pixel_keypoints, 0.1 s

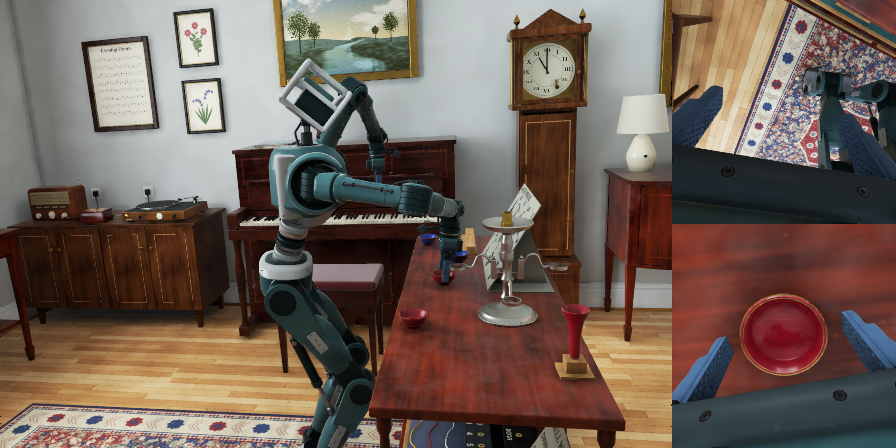R 345 157 1818, -8 97 23, 10 -22 97, 104. L 172 -145 2287, 6 98 20, -2 20 -98, 110. Base. Camera 592, -6 -98 -21

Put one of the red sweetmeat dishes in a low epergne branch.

R611518500607578510604566490 B500500500
